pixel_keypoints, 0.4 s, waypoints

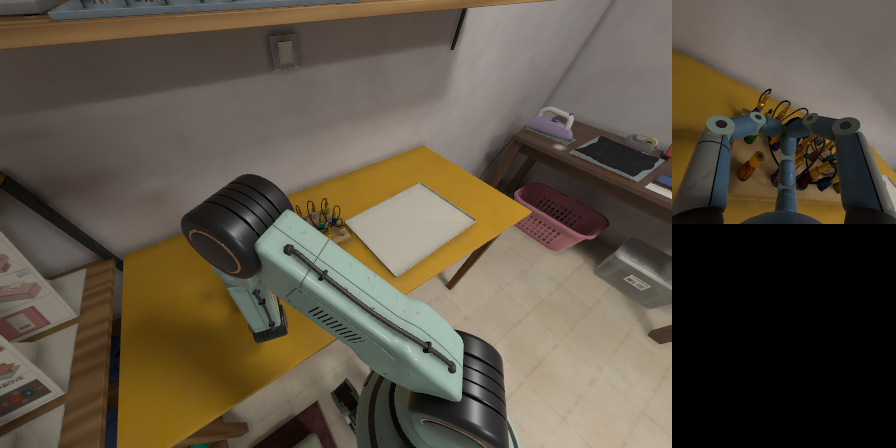R -233 67 704, -30 -68 67, 95 -28 14, 4, tips 0 -11 132, 8 7 132, -4 8 131. Base. Head -34 49. Camera 713, 0 -66 -75

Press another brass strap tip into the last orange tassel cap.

R431583523424537522429535520t500510494i489492491m507491491 B500500500 E500500
